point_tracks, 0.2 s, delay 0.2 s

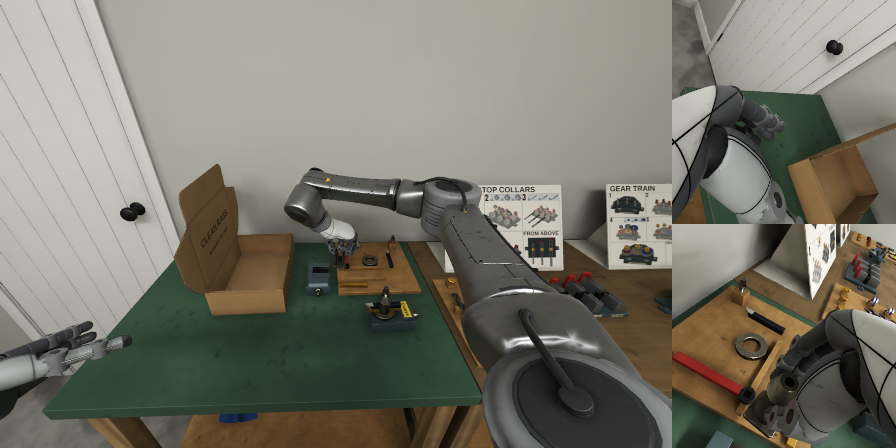R 13 85 788, -5 73 69, 99 -4 11, 22, tips 16 32 134, 26 70 135, 7 70 135, -11 47 60. L -340 160 360, 46 -16 88, 86 -16 -48, 104, tips 9 10 133, 25 -112 135, 6 -113 135, -11 -113 131. Base. Camera 572, 0 -87 -49
0: (341.8, 222.3, 0.705)
1: (332.6, 250.4, 0.785)
2: (345.8, 249.7, 0.790)
3: (0.016, 0.032, 0.134)
4: (0.026, 0.070, 0.135)
5: (0.007, 0.070, 0.135)
6: (-0.011, 0.047, 0.060)
10: (-53.8, 399.1, 0.255)
11: (117.2, 337.1, 0.330)
12: (81.5, 332.5, 0.389)
13: (0.009, 0.010, 0.133)
14: (0.025, -0.112, 0.135)
15: (0.006, -0.113, 0.135)
16: (-0.011, -0.113, 0.131)
base: (0.000, 0.000, 0.000)

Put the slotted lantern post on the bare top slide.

0: (339.9, 231.1, 0.723)
1: (333.5, 257.6, 0.804)
2: (341.7, 257.3, 0.806)
3: (0.017, 0.058, 0.125)
4: (0.024, 0.058, 0.131)
5: (0.006, 0.057, 0.130)
6: (-0.011, 0.046, 0.060)
10: (-54.7, 399.3, 0.254)
11: (117.0, 337.1, 0.329)
12: (81.3, 332.3, 0.389)
